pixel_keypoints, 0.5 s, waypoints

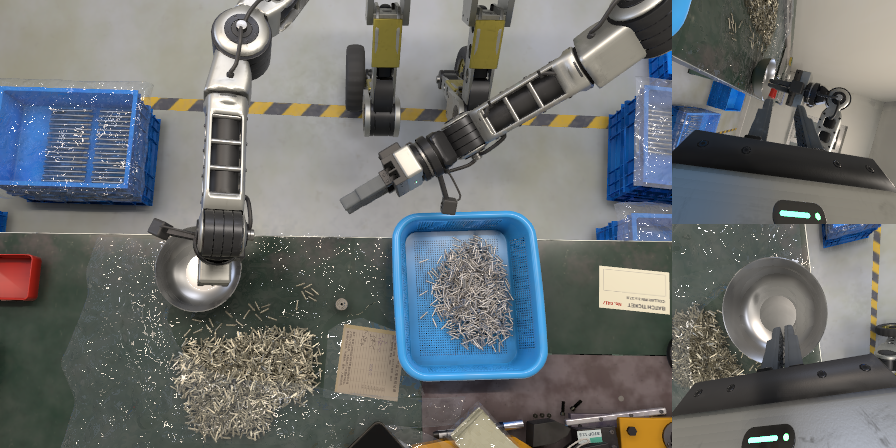R -214 60 952, -28 22 93, -2 -97 23, 4. L 24 -33 897, -86 51 8, -15 -11 -98, 31. Camera 1022, 0 -20 -98

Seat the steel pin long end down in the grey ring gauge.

R414513433421543447417527445 L545439503478493503484498503
